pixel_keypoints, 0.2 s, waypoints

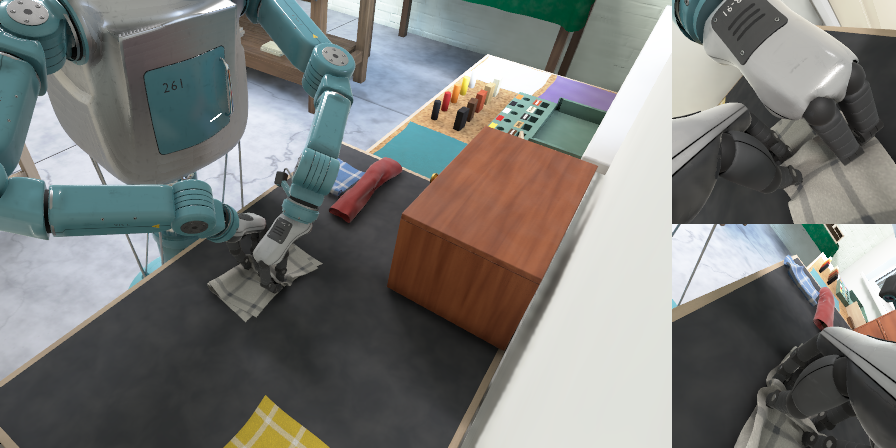R -165 70 913, 3 79 62, 59 -51 62, 3, tips 15 36 125, 21 58 125, 4 51 126. L -114 106 877, -2 76 64, 59 -51 62, 1, tips 15 -36 126, 20 -52 126, 4 -52 126. Base. Camera 687, 6 -74 -67

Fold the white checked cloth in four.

R405480503412557505418550501t502516494i500494498m500493496 L434513503441581501436589505t502481493i500513495m501506497
